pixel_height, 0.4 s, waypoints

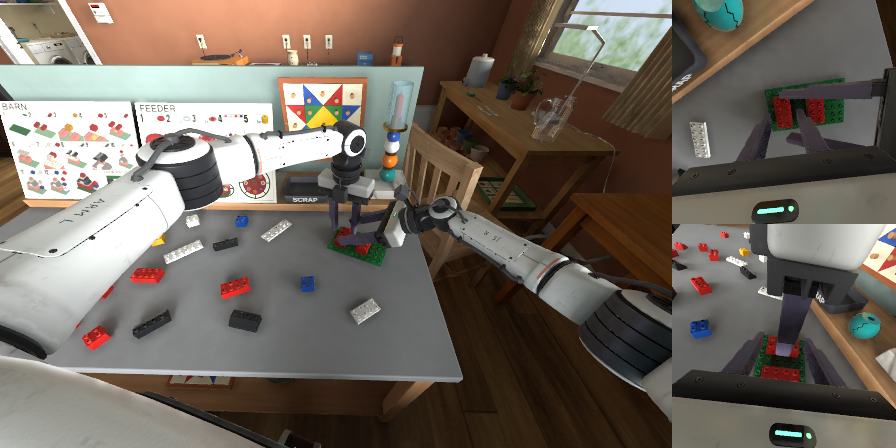R 36 463 460, -77 54 35, 41 0 91, 73. L 23 460 466, 0 100 -1, 91 0 -41, 46. Base. Head 17 44. Camera 514, 0 69 72, 100 0 0

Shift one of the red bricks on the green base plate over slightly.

R346237018500500500500 L343234025501500499500 E500500
